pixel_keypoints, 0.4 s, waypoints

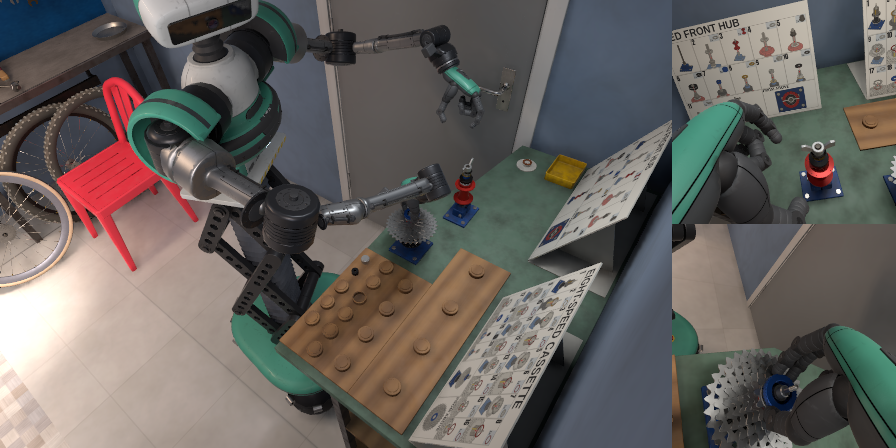R 191 -29 1149, 10 66 74, -17 -72 67, 32, tips 15 24 124, 24 69 125, 6 72 125, -10 40 62, -21 40 56. L 317 -262 1169, -10 90 43, -88 -28 38, 40, tips 15 -9 117, 15 -85 118, 6 -43 75, -9 -40 66, -21 -39 60. Base. Camera 995, -10 -66 -74

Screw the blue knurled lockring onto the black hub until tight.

R574430499571488506577474493t501513497i499493499m500491497r500500496l500500497 L630277500611345499631351502t500499500i500500500m500500500r500500499l500500500 B500500500
